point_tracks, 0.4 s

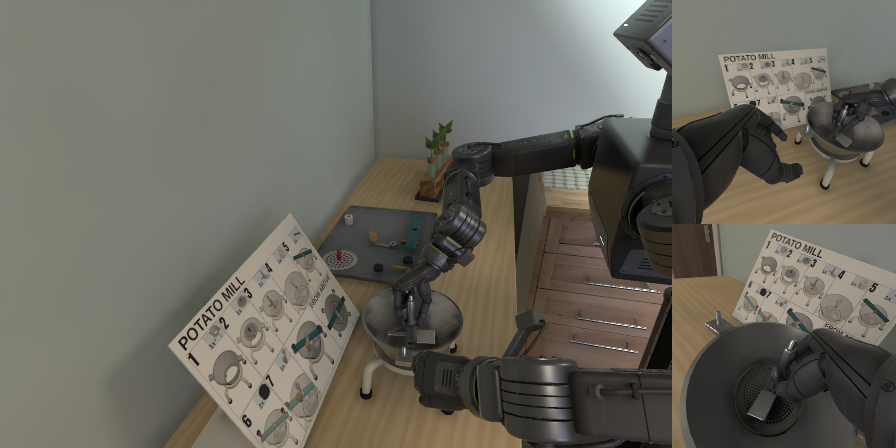R 141 184 796, 2 100 7, -100 1 9, 8, tips 13 24 104, 13 52 106, 6 38 52, -8 36 47, -18 35 43. L 149 204 578, 27 37 89, 94 10 -33, 23, tips 13 -14 104, 13 -64 105, 5 -36 62, -8 -34 56, -17 -33 50. Base. Camera 1498, -7 -88 -47
0: (409.0, 257.2, 0.788)
1: (416.8, 319.8, 0.795)
2: (401.6, 319.6, 0.797)
3: (0.013, 0.024, 0.104)
4: (0.013, 0.052, 0.106)
5: (0.006, 0.038, 0.052)
6: (-0.008, 0.036, 0.047)
7: (-0.018, 0.035, 0.043)
10: (438.2, 364.1, 0.472)
11: (459.3, 373.9, 0.571)
12: (427.3, 367.2, 0.585)
13: (0.013, -0.014, 0.104)
14: (0.013, -0.064, 0.105)
15: (0.005, -0.036, 0.062)
16: (-0.008, -0.034, 0.056)
17: (-0.017, -0.033, 0.050)
base: (0.000, 0.000, 0.000)

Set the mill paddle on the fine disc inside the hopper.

0: (409.3, 261.5, 0.792)
1: (414.8, 323.7, 0.800)
2: (404.2, 323.6, 0.802)
3: (0.016, 0.044, 0.097)
4: (0.017, 0.031, 0.097)
7: (-0.017, 0.034, 0.043)
10: (438.3, 364.1, 0.472)
11: (459.3, 373.8, 0.571)
12: (427.3, 367.1, 0.585)
13: (0.012, -0.014, 0.104)
16: (-0.008, -0.034, 0.055)
17: (-0.018, -0.033, 0.050)
